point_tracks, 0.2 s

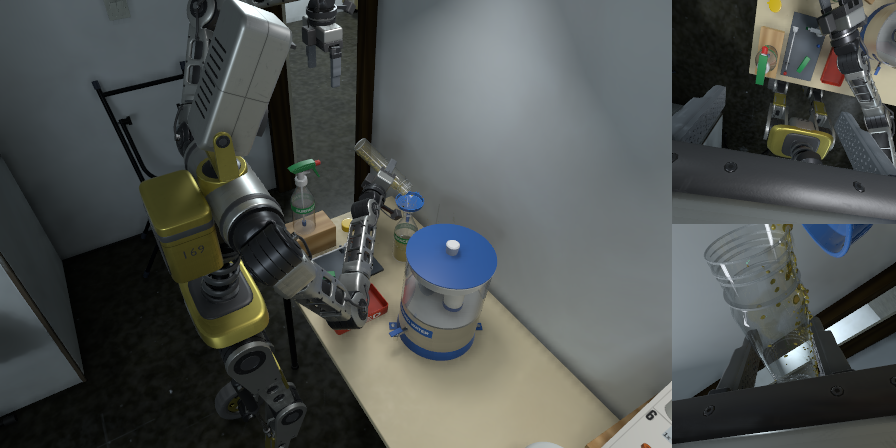R 153 -159 1436, 37 -60 71, -37 60 71, 47. L -31 -369 1184, 1 73 68, 49 59 -65, 110. Base. Camera 1151, -1 -73 -68
0: (374.6, 191.8, 1.351)
1: (392.4, 161.1, 1.412)
2: (382.1, 176.6, 1.460)
10: (320.8, 20.6, 1.103)
11: (335.3, 81.7, 1.142)
12: (310.2, 60.8, 1.226)
base: (0.000, 0.000, 0.000)

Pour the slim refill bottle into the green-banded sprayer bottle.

0: (376.3, 191.9, 1.347)
1: (393.7, 161.9, 1.410)
2: (383.9, 174.5, 1.451)
10: (321.0, 20.7, 1.103)
11: (335.5, 81.8, 1.142)
12: (310.3, 60.9, 1.226)
